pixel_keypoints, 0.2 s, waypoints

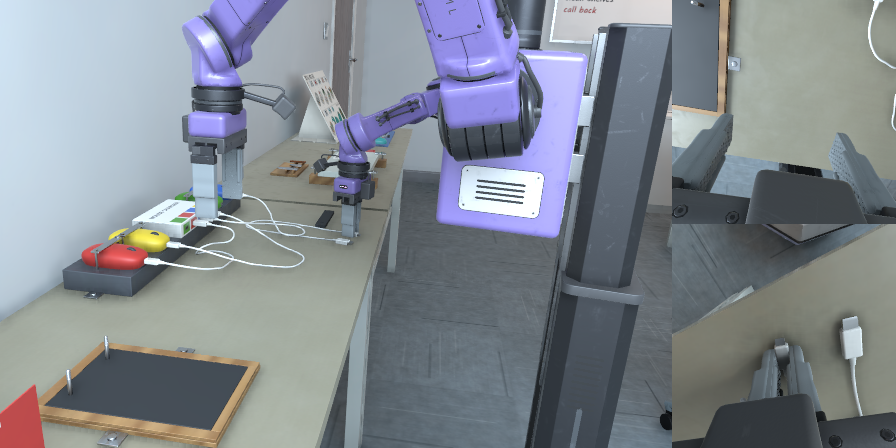R 31 13 1290, -4 95 30, -43 26 -87, 11. L -161 -35 818, -4 95 30, 16 -29 94, 92. Base. Camera 413, 4 -95 -30

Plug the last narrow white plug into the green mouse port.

R516426499515504496511507503 L383332500 B500500500
